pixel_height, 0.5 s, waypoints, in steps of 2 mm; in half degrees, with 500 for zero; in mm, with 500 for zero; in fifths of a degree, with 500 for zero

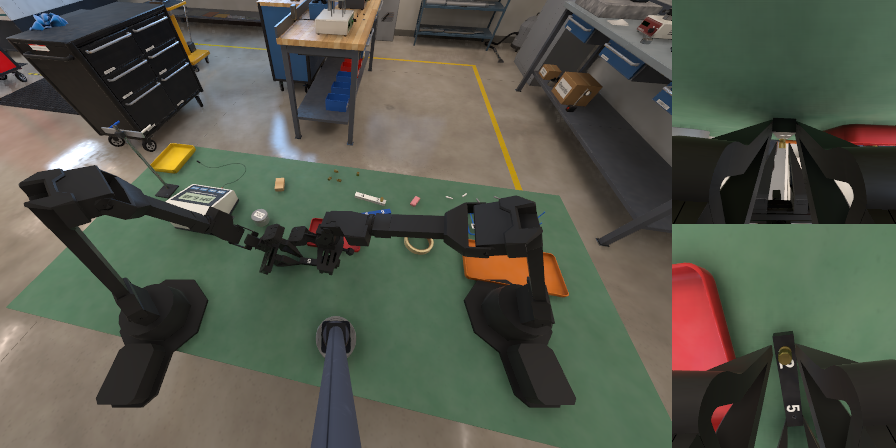R -10 627 301, 1 100 2, -20 2 -98, 21. L -116 643 314, 82 56 -11, 14 -1 99, 19. Head 0 55. Camera 1508, 0 82 57, 100 0 0

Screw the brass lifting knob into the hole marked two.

R331260440499372499499 L298258432500500500495
